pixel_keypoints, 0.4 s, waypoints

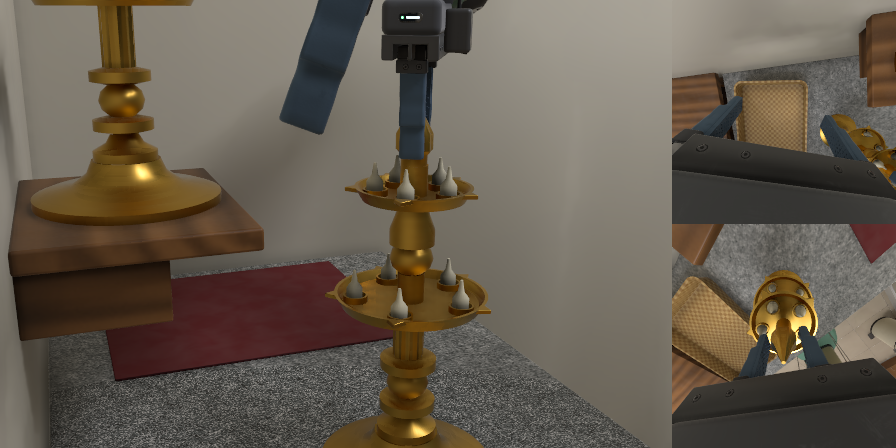R 71 -75 683, 0 96 28, 21 -27 94, 42. L -13 -64 408, -34 93 13, -2 -15 99, 110. Base. Camera 1205, 0 -96 -27

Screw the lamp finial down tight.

R583163500603380508556366493 L551080500476321500472319499 B500500500
